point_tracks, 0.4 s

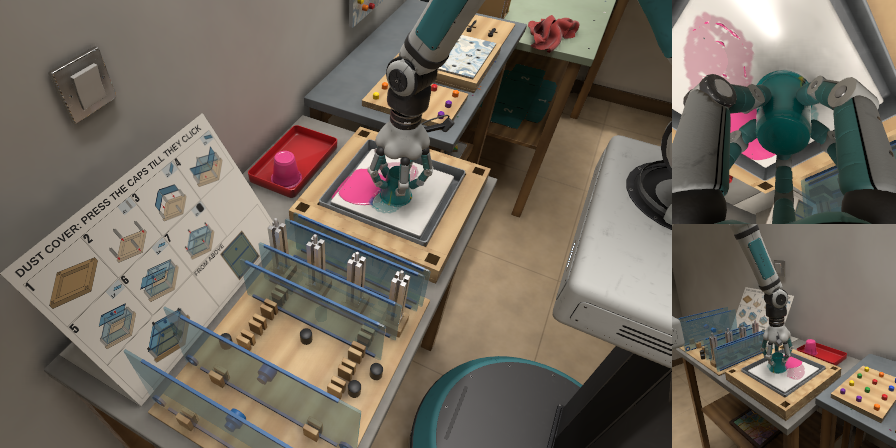R 131 -94 1041, -1 68 73, -55 61 -57, 47, tips 0 -33 146, 31 -10 147, 18 25 146, -18 24 146, -29 -9 147. Base. Camera 777, 0 -68 -73
0: (402.5, 132.8, 0.953)
1: (403.9, 170.3, 1.060)
2: (388.7, 187.8, 1.021)
3: (0.000, -0.033, 0.146)
4: (0.031, -0.010, 0.147)
5: (0.018, 0.025, 0.146)
6: (-0.018, 0.024, 0.146)
7: (-0.029, -0.009, 0.147)
base: (0.000, 0.000, 0.000)

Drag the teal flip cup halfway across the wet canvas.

0: (417.3, 123.7, 0.974)
1: (415.7, 163.1, 1.077)
2: (404.5, 176.2, 1.047)
3: (0.000, -0.026, 0.144)
4: (0.018, -0.005, 0.142)
5: (0.012, 0.016, 0.142)
6: (-0.010, 0.014, 0.142)
7: (-0.017, -0.006, 0.142)
